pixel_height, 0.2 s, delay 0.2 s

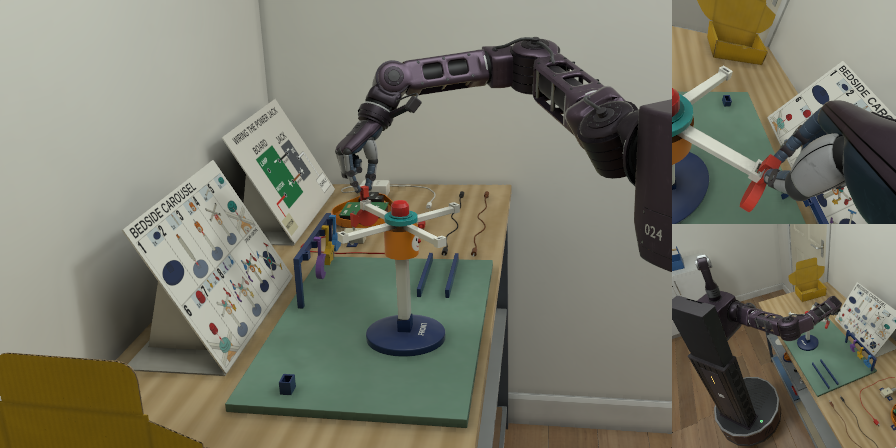R 15 461 1492, 8 98 -20, -88 -3 -47, 2, tips 13 28 104, 13 49 106, 5 37 57, -8 34 51, -18 34 46. Base. Camera 730, -2 34 94, 100 7 0

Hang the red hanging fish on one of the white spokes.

R361186267500495501498t501505498i500495498m500500500l500500500 B500500500
